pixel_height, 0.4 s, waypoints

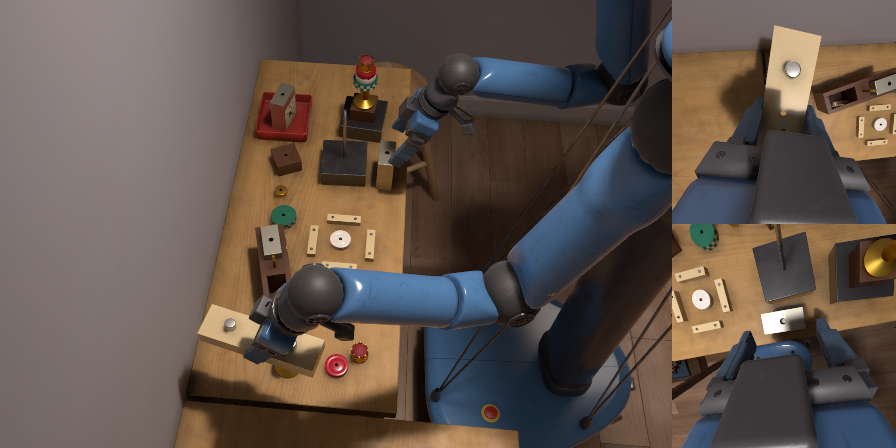R 134 1085 969, -43 90 5, 12 0 99, 88. L -116 1004 481, -40 90 14, 33 0 94, 56. Base. Camera 1204, 0 82 57, 100 0 0

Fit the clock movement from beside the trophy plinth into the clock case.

R391149096500498500500 L261337200500500500490 B500500500
